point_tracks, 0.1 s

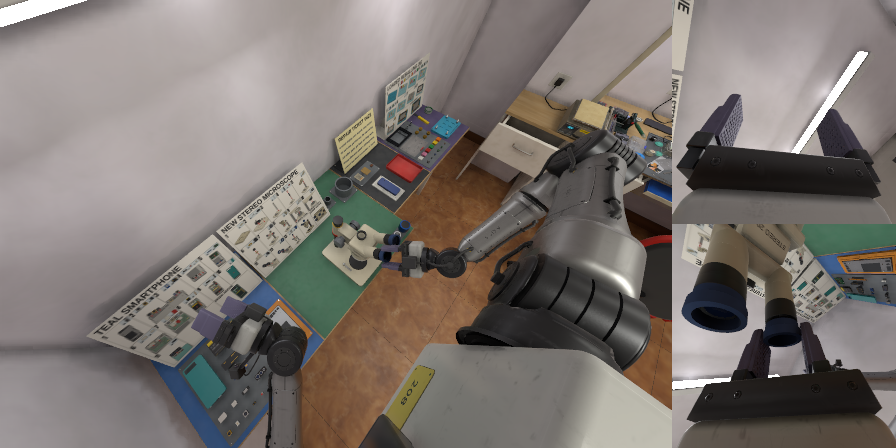R 154 99 677, -86 -1 51, 5 99 10, 39. L -255 189 480, -90 -43 5, -1 -9 -100, 94. Base. Camera 971, 0 -46 -89
0: (428.6, 259.2, 0.616)
1: (385.7, 246.0, 0.674)
2: (386.2, 265.2, 0.680)
10: (265.4, 337.0, 0.474)
11: (199.8, 320.3, 0.423)
12: (228.6, 304.3, 0.536)
base: (0.000, 0.000, 0.000)

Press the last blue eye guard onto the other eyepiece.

0: (426.8, 258.9, 0.621)
1: (384.4, 248.0, 0.679)
2: (384.8, 262.7, 0.684)
10: (265.4, 337.0, 0.474)
11: (199.7, 320.4, 0.423)
12: (228.6, 304.3, 0.536)
